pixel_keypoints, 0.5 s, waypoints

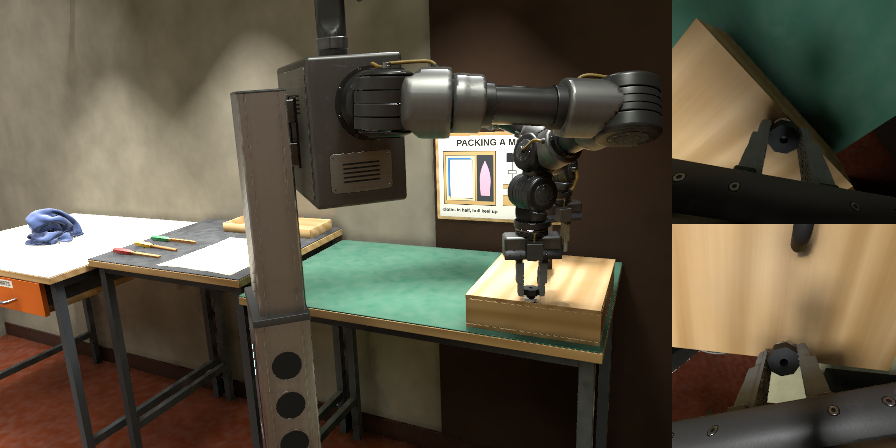R 410 138 1165, 7 97 23, 98 -3 -18, 30. L 571 61 1439, 7 97 24, 99 -9 8, 30. Base. Camera 535, -7 -97 -23

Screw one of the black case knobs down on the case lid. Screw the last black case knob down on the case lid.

R693514501688594504696598497 L718466500722534494714533507 B500500500
